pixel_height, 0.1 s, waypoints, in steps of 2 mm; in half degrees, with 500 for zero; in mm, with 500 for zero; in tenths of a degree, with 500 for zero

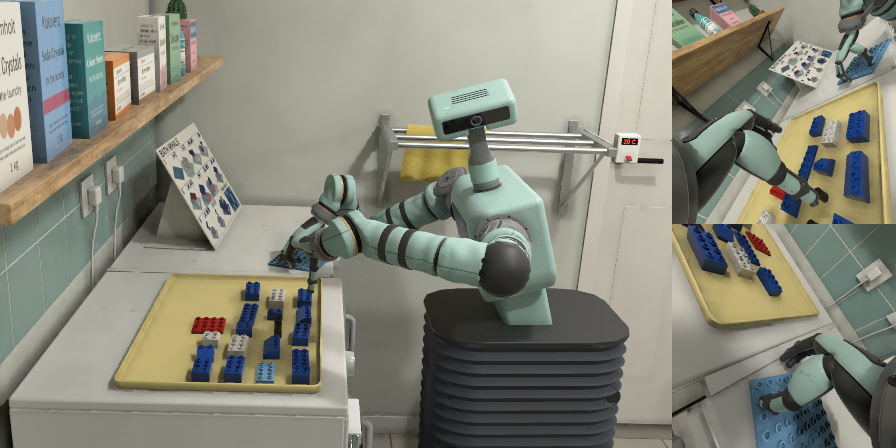R -57 657 1778, 1 100 1, -92 1 -40, 54, tips 14 7 105, 18 74 106, 3 74 105. L -62 555 1442, -28 92 27, 67 39 -64, 61, tips 13 11 103, 13 -89 104, 5 -37 63. Base. Camera 1527, 1 30 95, 100 -4 0

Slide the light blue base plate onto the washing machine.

R304250440498511501501t500498500i500500500m500501500 L295272486500500499499t500500500i500500500m500500500 B500499500
